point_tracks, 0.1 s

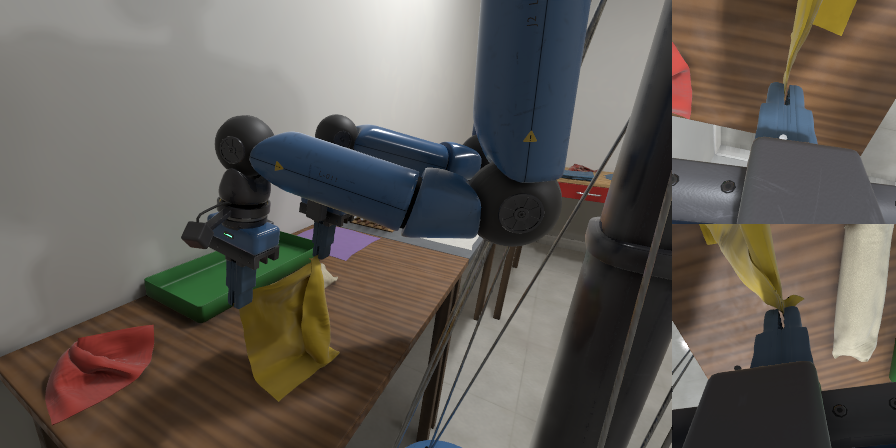R -28 53 696, -13 92 37, -83 -30 46, 3. L -143 108 524, -13 92 37, 83 31 -46, 2. Base. Camera 456, 4 -95 -32
0: (328.2, 192.1, 0.652)
1: (325.4, 251.8, 0.691)
2: (316.0, 247.9, 0.701)
10: (242.4, 220.9, 0.480)
11: (244.8, 298.1, 0.519)
12: (234.2, 292.0, 0.530)
base: (0.000, 0.000, 0.000)

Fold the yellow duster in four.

0: (322.2, 199.0, 0.664)
1: (318.0, 256.6, 0.705)
2: (308.8, 252.3, 0.715)
10: (235.2, 229.6, 0.492)
11: (236.1, 303.3, 0.533)
12: (226.0, 296.8, 0.543)
